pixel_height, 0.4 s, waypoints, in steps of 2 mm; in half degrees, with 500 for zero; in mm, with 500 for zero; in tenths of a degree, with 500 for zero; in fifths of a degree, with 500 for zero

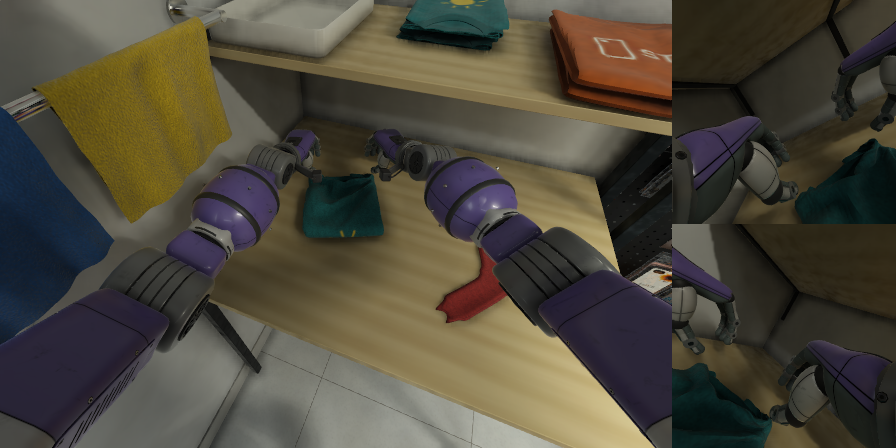R 92 466 602, -25 88 41, -23 -47 85, 30, tips 15 24 125, 21 69 125, 4 69 126, -13 70 121. L -57 465 600, 18 88 44, -14 47 -87, 30, tips 15 -24 124, 21 -69 125, 4 -70 126, -12 -70 122. Base. Head 0 50. Camera 1344, 0 77 64, 100 0 0

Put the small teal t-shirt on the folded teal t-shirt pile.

R371161440497500500510t500494500i500506500m500506500r500506500 L313162440497500501512t500507500i500493500m500494500r500493500 B500500500 E500500
